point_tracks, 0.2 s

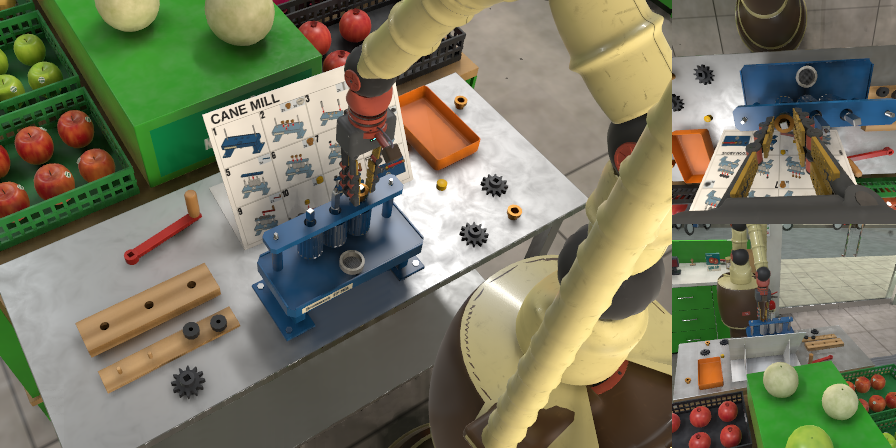R 46 -69 1309, -3 60 80, -85 40 -34, 30. Base. Camera 1233, 3 -60 -80
0: (363.9, 140.3, 1.213)
1: (371.2, 180.5, 1.317)
2: (348.6, 190.9, 1.301)
base: (0.000, 0.000, 0.000)

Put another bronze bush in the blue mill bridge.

0: (363.2, 141.0, 1.213)
1: (363.9, 184.2, 1.312)
2: (354.8, 188.4, 1.305)
